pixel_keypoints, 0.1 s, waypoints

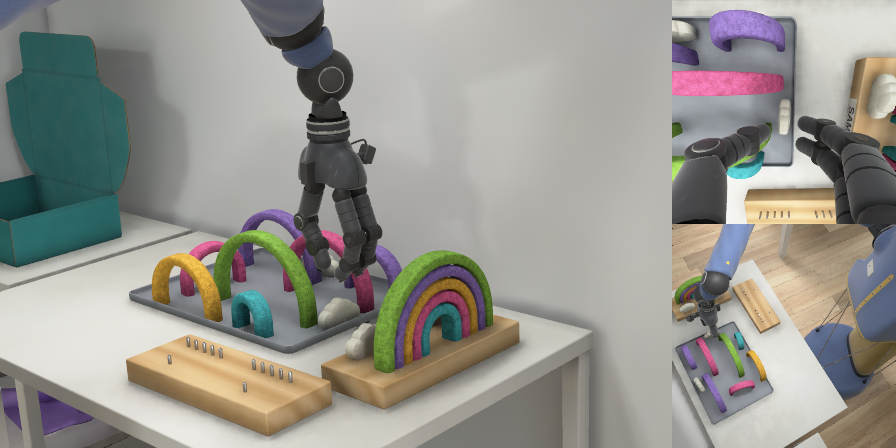R 0 52 1593, 6 96 28, 67 17 -73, 34, tips 0 -29 177, 15 27 178, -15 27 178. Camera 1389, -6 -96 -27

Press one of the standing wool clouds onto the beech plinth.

R496464505490578504513589506t500501500i500500500m500500500
